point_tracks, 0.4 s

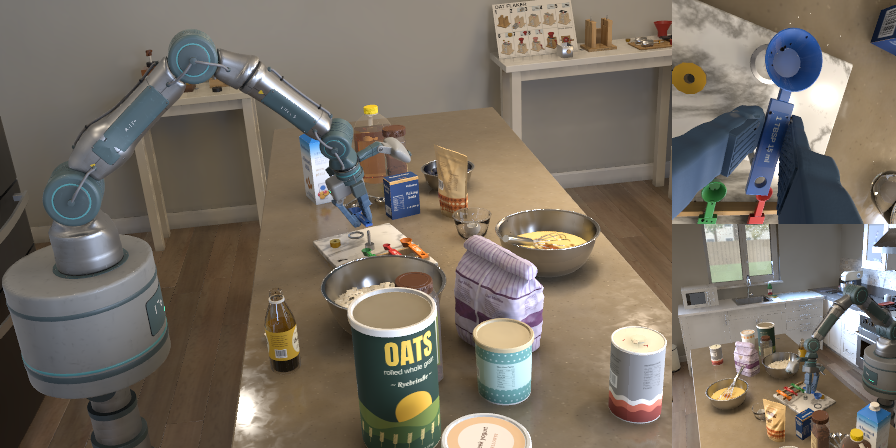R 74 -17 2015, 29 73 62, 87 -47 15, 18. Base. Camera 853, -10 -92 -39
0: (350.9, 180.2, 1.940)
1: (357.7, 220.0, 2.012)
2: (370.6, 212.9, 2.017)
base: (0.000, 0.000, 0.000)

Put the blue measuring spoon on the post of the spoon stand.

0: (350.9, 182.8, 1.943)
1: (358.0, 221.8, 2.016)
2: (369.8, 215.3, 2.021)
